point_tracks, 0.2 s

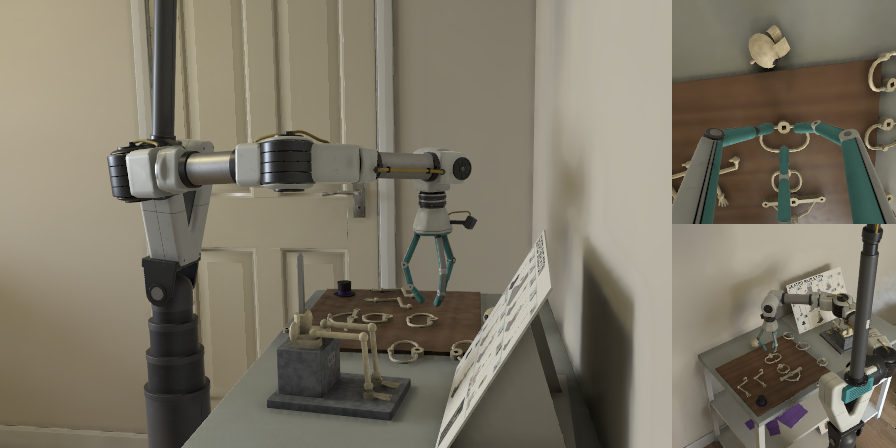R 213 163 1622, 3 99 16, -73 13 -67, 35, tips 0 -24 200, 20 11 199, -20 12 199. Camera 485, -3 -99 -16
0: (431.8, 243.5, 1.603)
1: (440.1, 295.0, 1.640)
2: (424.0, 299.8, 1.603)
3: (0.000, -0.024, 0.200)
4: (0.020, 0.011, 0.199)
5: (-0.020, 0.012, 0.199)

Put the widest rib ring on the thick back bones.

0: (431.1, 248.9, 1.605)
1: (439.2, 300.1, 1.643)
2: (423.4, 305.2, 1.606)
4: (0.021, 0.012, 0.199)
5: (-0.021, 0.012, 0.199)
